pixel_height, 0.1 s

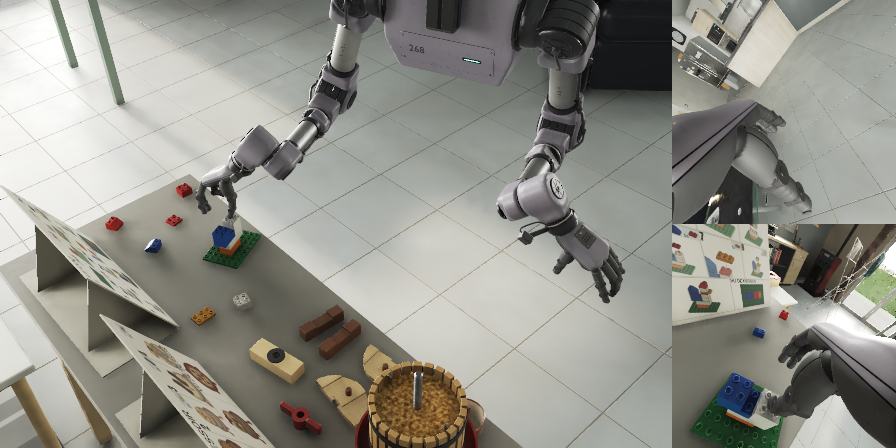R -343 1114 1370, -10 98 -16, -91 -3 40, 50, tips 13 15 124, 23 79 125, 5 80 125, -11 40 66, -27 38 59. L 458 1103 1076, 15 98 12, -73 3 69, 96, tips 15 12 123, 26 -105 124, 5 -106 125, -16 -106 122, -40 -102 103. Base. Camera 1212, -3 65 76, 100 5 0

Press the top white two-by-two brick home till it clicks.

R219215081501502503501t507499502i500499500m500499500r500500500l500500500 L583281111500500500500 B500500500
